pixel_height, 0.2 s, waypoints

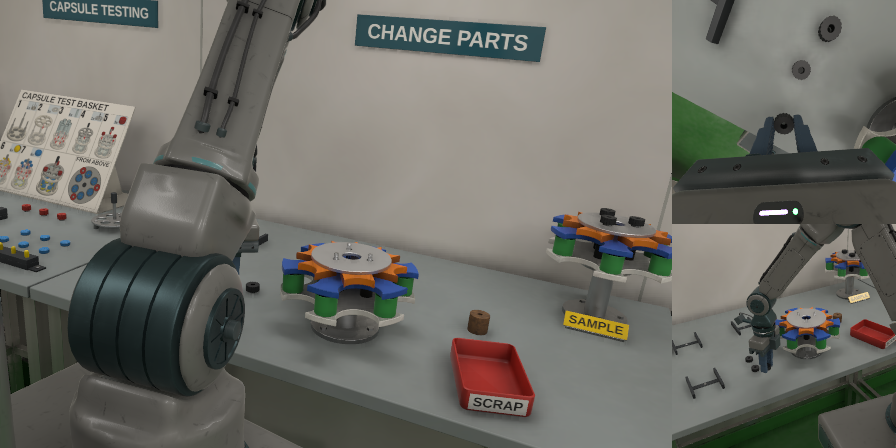R -161 416 899, -1 100 0, 97 1 26, 26. Base. Camera 476, 3 30 95, 100 -8 0

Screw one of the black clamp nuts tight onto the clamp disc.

R262233159501400499475 B500500500
